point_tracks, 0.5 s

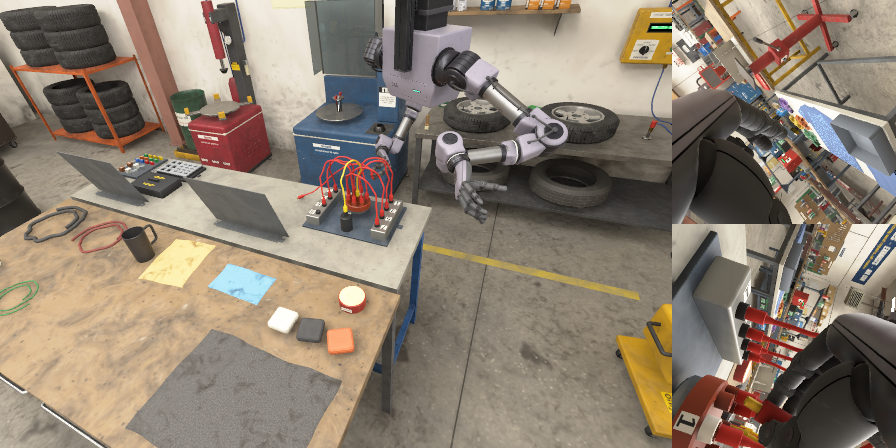R 185 -237 1704, -67 69 -26, 64 36 -68, 12, tips 16 30 124, 21 57 126, 5 56 125, -12 43 56, -28 40 51. L 424 -57 955, 76 49 -43, 63 -70 33, 96, tips 15 12 123, 26 -105 124, 5 -106 125, -16 -106 122, -40 -102 103. Base. Camera 1019, -8 -79 -61
0: (388.9, 158.2, 1.736)
1: (370.9, 173.2, 1.715)
2: (375.6, 174.9, 1.694)
3: (0.016, 0.030, 0.124)
4: (0.021, 0.057, 0.126)
5: (0.005, 0.056, 0.125)
6: (-0.012, 0.043, 0.056)
7: (-0.028, 0.040, 0.051)
10: (451.2, 182.6, 1.007)
11: (501.3, 187.6, 0.974)
12: (480.4, 216.7, 0.936)
13: (0.015, 0.012, 0.123)
14: (0.026, -0.105, 0.124)
15: (0.005, -0.106, 0.125)
16: (-0.016, -0.106, 0.122)
17: (-0.040, -0.102, 0.103)
base: (0.000, 0.000, 0.000)

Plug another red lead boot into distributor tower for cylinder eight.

0: (387.2, 167.8, 1.702)
1: (369.5, 180.1, 1.656)
2: (372.8, 181.5, 1.644)
3: (0.019, 0.062, 0.111)
4: (0.020, 0.038, 0.118)
5: (0.005, 0.042, 0.117)
7: (-0.027, 0.040, 0.051)
10: (451.1, 182.6, 1.007)
11: (501.2, 187.6, 0.974)
12: (480.3, 216.8, 0.936)
